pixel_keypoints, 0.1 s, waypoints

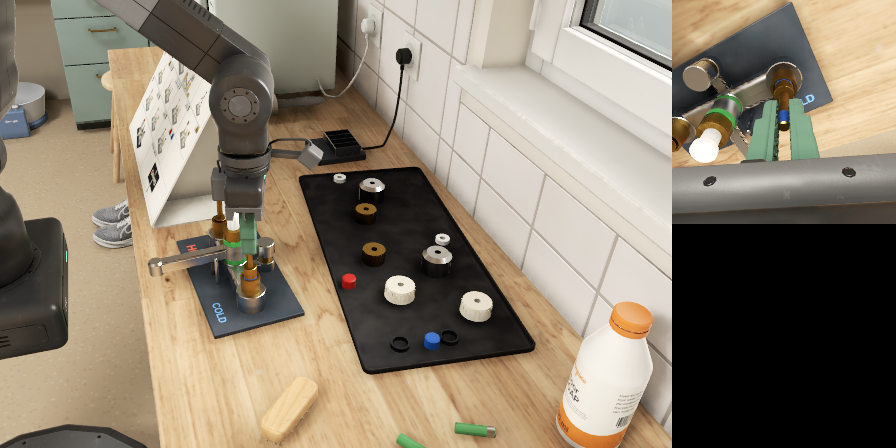R -123 26 917, -4 83 56, 4 56 -83, 8. Base. Camera 670, 4 -83 -56

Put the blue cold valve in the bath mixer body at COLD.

R409431510413533506413545514 B500500500
